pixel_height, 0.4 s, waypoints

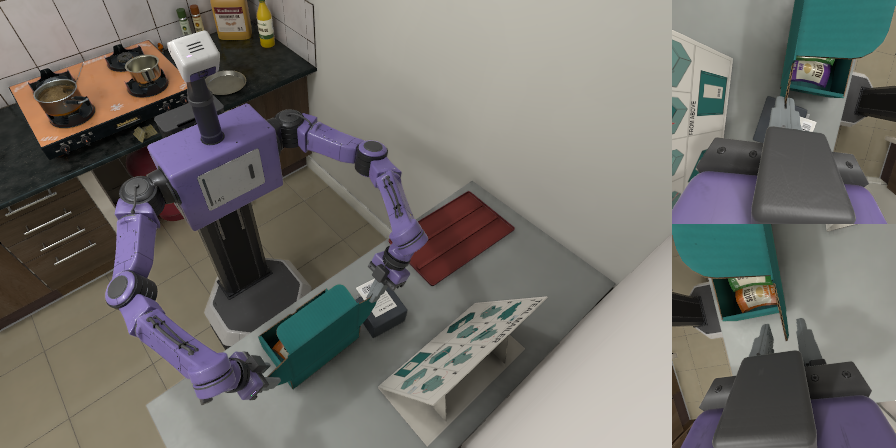R -168 1010 335, 39 87 29, 61 -2 -79, 36. L 96 1010 547, -37 87 -31, -63 0 77, 1. Base. Camera 1215, 0 78 62, 100 1 0

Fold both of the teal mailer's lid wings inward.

R268373206500504500464 L372295205500498500499 B500500500
